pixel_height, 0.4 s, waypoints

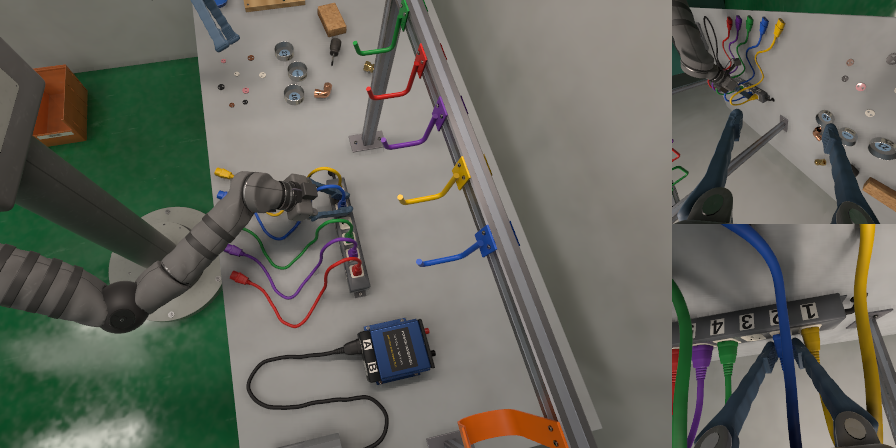R 49 844 360, 79 59 16, -20 0 98, 21. L -236 679 703, 47 71 -53, -4 61 79, 124. Camera 910, 3 94 34, 100 -3 0

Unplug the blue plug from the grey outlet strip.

R342201076501500496480 L226040232
